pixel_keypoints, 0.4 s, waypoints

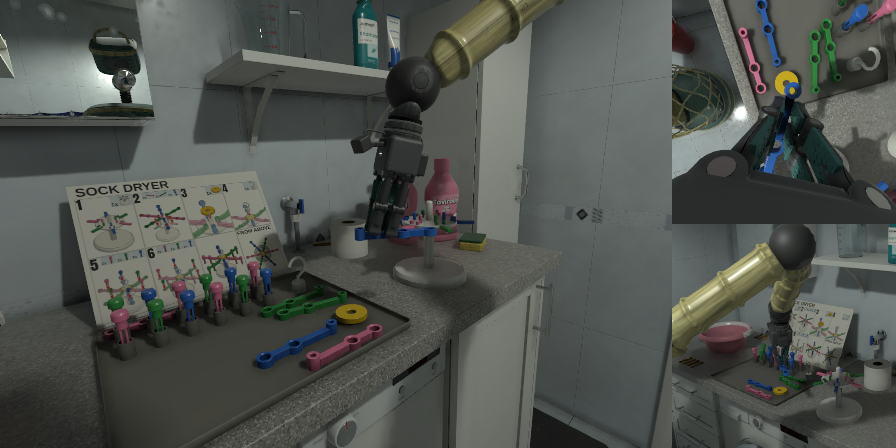R 80 1 572, -19 96 19, -12 -21 97, 11. Base. Camera 307, -5 -97 -22

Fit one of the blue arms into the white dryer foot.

R606361620591454641590453618 B500500500
